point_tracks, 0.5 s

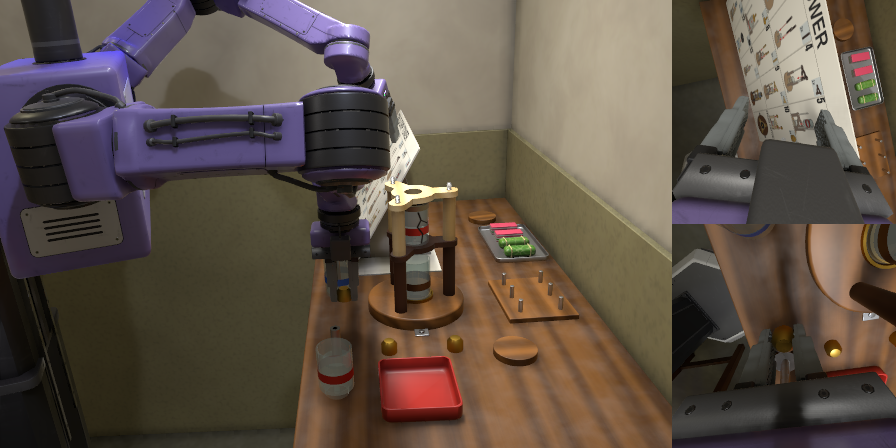R 14 116 993, 6 93 36, 100 -5 -4, 23. L 76 -184 1187, 27 61 75, 91 8 -40, 79. Camera 541, -7 -93 -36
0: (338.9, 225.2, 0.950)
1: (330.3, 291.4, 0.994)
2: (355.7, 290.2, 0.992)
10: (358.1, 86.7, 1.097)
11: (395.6, 133.1, 1.167)
12: (350.0, 132.2, 1.206)

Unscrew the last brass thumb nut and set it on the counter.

0: (337.0, 262.5, 0.965)
1: (332.5, 324.4, 1.013)
2: (350.5, 326.1, 1.004)
10: (417.4, 58.6, 0.993)
11: (419.6, 121.7, 1.075)
12: (395.5, 129.4, 1.030)
